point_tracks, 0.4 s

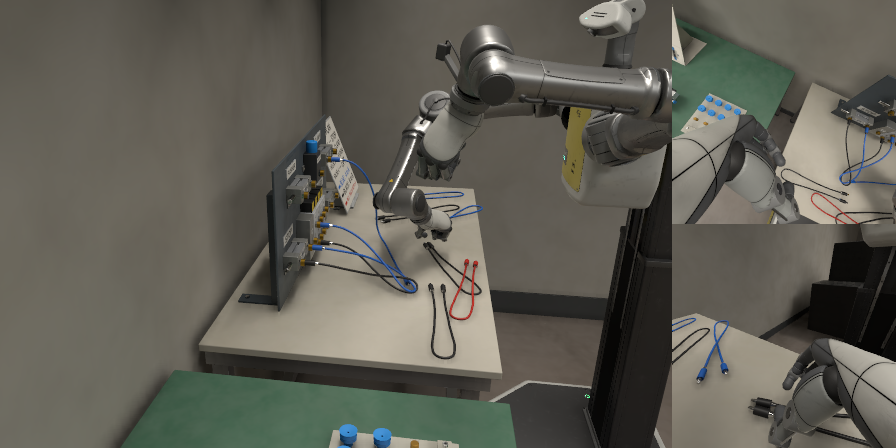R 288 36 1794, -7 56 83, 99 -6 13, 12, tips 16 31 122, 18 71 123, 7 47 80, -11 44 71. L 194 -109 1068, 24 35 90, 66 -74 11, 12, tips 16 -30 122, 18 -71 123, 6 -47 80, -11 -43 71. Base. Camera 759, 0 -93 -37
0: (438.5, 212.2, 1.695)
1: (424.7, 235.2, 1.792)
2: (434.9, 234.6, 1.796)
3: (0.016, 0.031, 0.122)
4: (0.018, 0.071, 0.123)
5: (0.007, 0.047, 0.080)
6: (-0.011, 0.044, 0.071)
10: (436.3, 129.8, 0.960)
11: (447.9, 156.1, 1.070)
12: (436.5, 169.0, 1.067)
13: (0.016, -0.030, 0.122)
14: (0.018, -0.071, 0.123)
15: (0.006, -0.047, 0.080)
16: (-0.011, -0.043, 0.071)
base: (0.000, 0.000, 0.000)

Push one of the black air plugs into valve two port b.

0: (438.8, 213.5, 1.703)
1: (424.6, 236.6, 1.799)
2: (434.8, 235.8, 1.804)
3: (0.016, 0.030, 0.122)
5: (0.007, 0.047, 0.079)
10: (436.2, 129.6, 0.961)
11: (447.9, 155.9, 1.071)
12: (436.3, 169.0, 1.067)
14: (0.018, -0.070, 0.123)
